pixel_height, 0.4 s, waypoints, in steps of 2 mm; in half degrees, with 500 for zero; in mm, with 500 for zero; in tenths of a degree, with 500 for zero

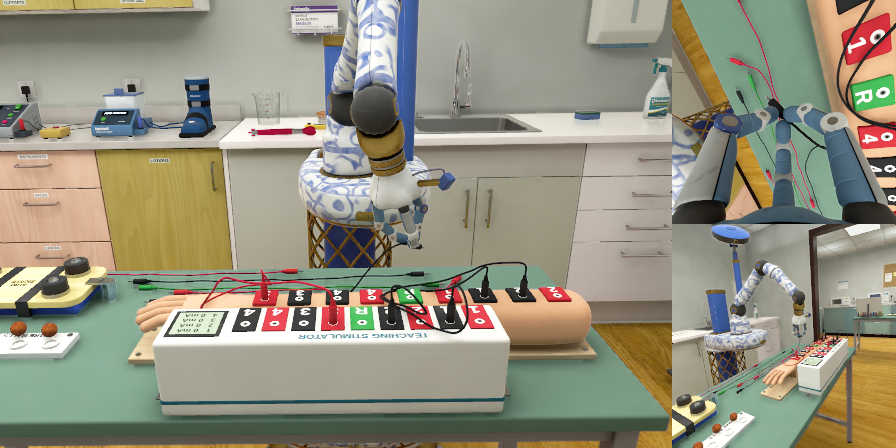R 123 347 869, 26 95 20, -74 33 -59, 6, tips 0 -16 147, 12 1 144, -5 2 140. Base. Camera 1297, -1 34 94, 100 2 0

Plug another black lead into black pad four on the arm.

R383229490476464522494t500500500i493501497m510496493 B500500500
